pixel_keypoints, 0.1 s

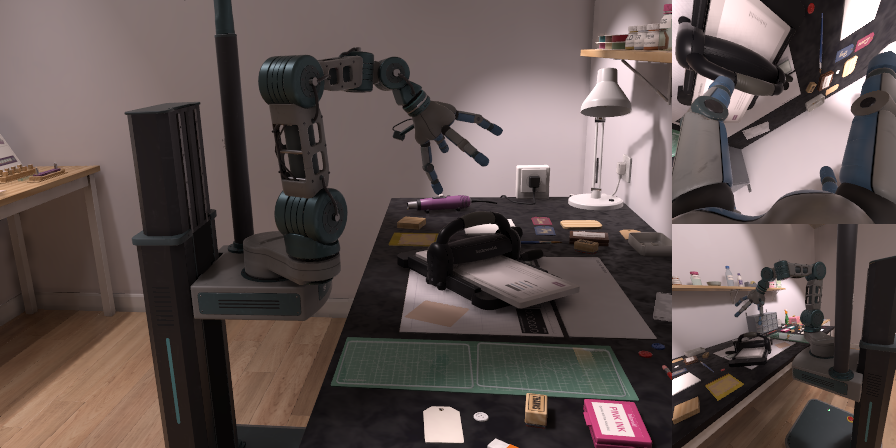R 297 -148 1402, 69 67 27, 71 -71 -5, 160, tips 0 -94 157, 124 0 138, 0 93 157, -124 0 138. Base. Camera 534, -5 -96 -27

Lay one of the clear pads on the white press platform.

R599345467603447470666363451t500500501i501500500m500500500r500500499 B500500500
